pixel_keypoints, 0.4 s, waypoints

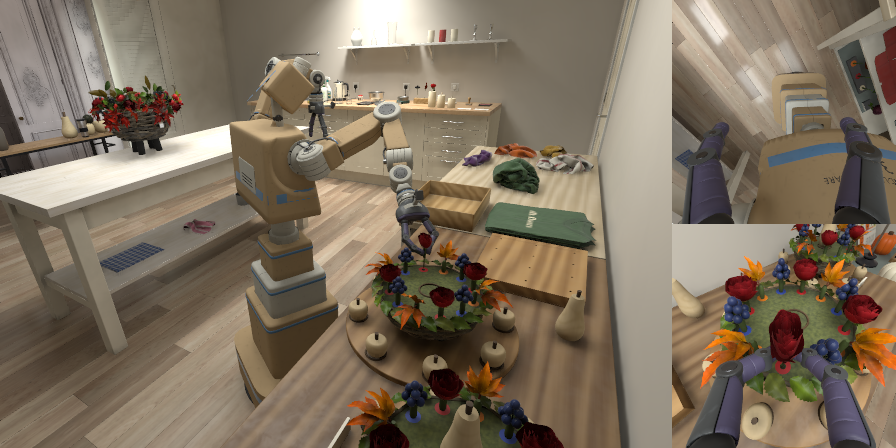R 231 68 990, 17 84 -51, -98 11 -15, 2, tips 0 -9 145, 0 9 146. L -77 -379 1635, 4 91 42, 49 35 -80, 126, tips 0 75 146, 0 -74 147. Base. Camera 648, -4 -91 -42

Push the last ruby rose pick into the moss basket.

R574485503588540503584542504t500510495i500483492 L480325500489372500474364500 B501500500
